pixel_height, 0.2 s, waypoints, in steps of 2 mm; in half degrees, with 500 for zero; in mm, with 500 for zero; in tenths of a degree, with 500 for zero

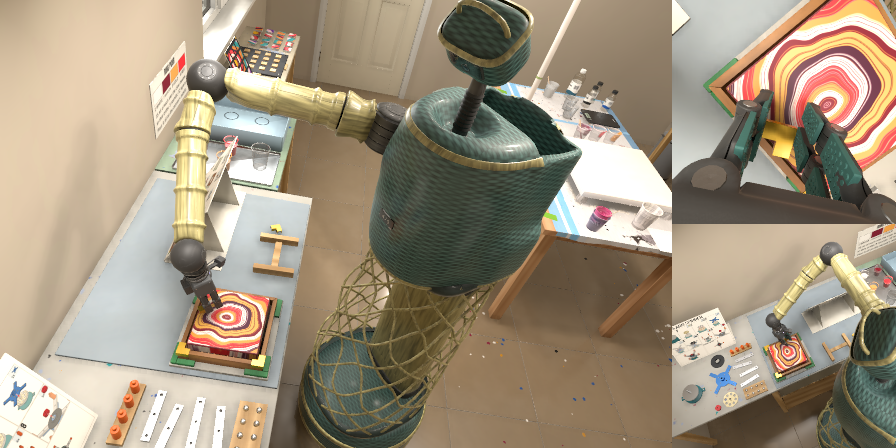R -184 1150 836, 19 97 15, 51 3 -86, 35. Base. Camera 2067, 11 68 72, 99 -16 0

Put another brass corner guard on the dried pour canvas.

R230293458501468503466 B500500500
